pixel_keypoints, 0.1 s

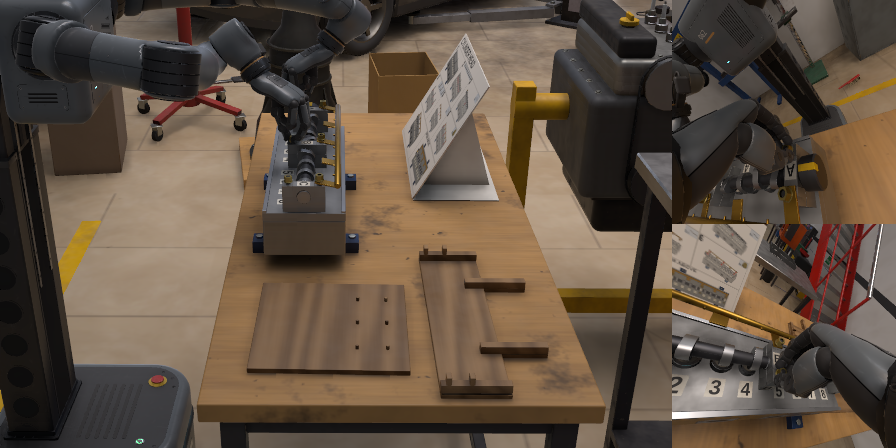R -90 -184 1884, 6 90 42, 90 13 -41, 5, tips 16 37 123, 25 59 124, 6 57 124, -14 43 57. L -85 -278 2069, -8 91 42, 94 -8 33, 4, tips 17 -37 123, 25 -58 124, 6 -57 124, -14 -43 56. Base. Camera 865, 0 -89 -45

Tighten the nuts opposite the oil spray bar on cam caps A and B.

R452280501452363499460365501t500503500i500499500m500499500r500500500 L465236500465314500457314501t500495499i500502500m500502499r500500500 B500500500
